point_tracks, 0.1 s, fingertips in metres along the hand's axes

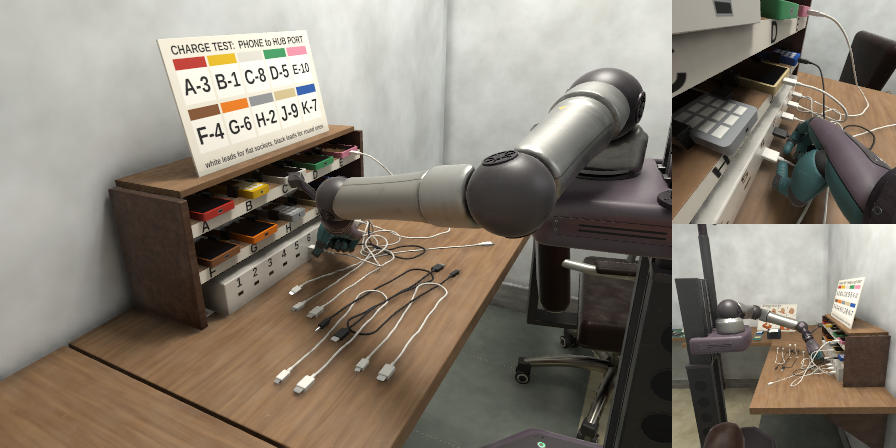R -29 62 1081, -37 74 56, 51 -34 79, 5, tips 18 33 107, 18 61 108, 6 44 73, -10 40 66, -21 39 59. Base. Camera 479, -5 -93 -37
0: (342.9, 209.7, 1.014)
1: (318.7, 253.6, 1.071)
2: (324.7, 249.2, 1.091)
3 thumb: (0.018, 0.033, 0.107)
4 index: (0.018, 0.061, 0.108)
5 middle: (0.006, 0.044, 0.073)
6 ring: (-0.010, 0.040, 0.066)
7 little: (-0.021, 0.039, 0.059)
base: (0.000, 0.000, 0.000)

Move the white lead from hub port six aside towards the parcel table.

0: (351.4, 196.9, 0.990)
1: (325.3, 243.4, 1.044)
2: (332.4, 238.0, 1.069)
3 thumb: (0.018, 0.029, 0.106)
4 index: (0.018, 0.065, 0.108)
6 ring: (-0.010, 0.041, 0.065)
7 little: (-0.021, 0.040, 0.059)
